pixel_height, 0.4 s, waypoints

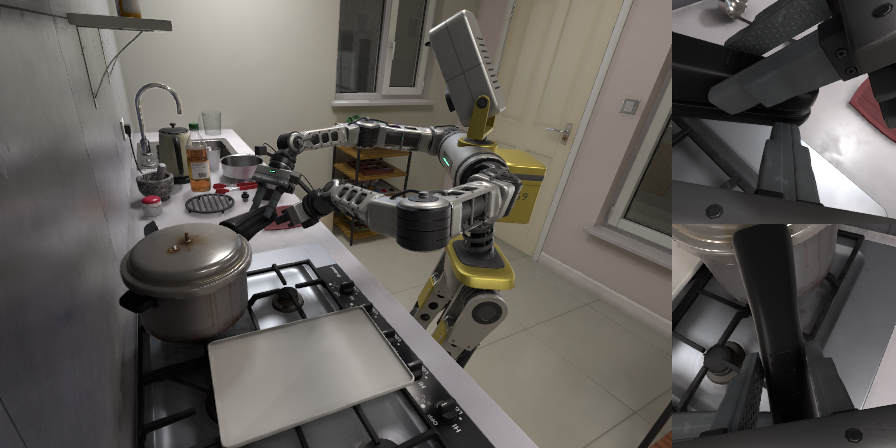R -174 400 846, -31 72 -63, -90 0 44, 34. L -127 430 864, -71 56 44, 53 0 85, 0. Base. Camera 582, 2 45 89, 100 -6 0

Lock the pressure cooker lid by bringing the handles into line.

R260211182500502500466 L278219151500500500500 B500500500
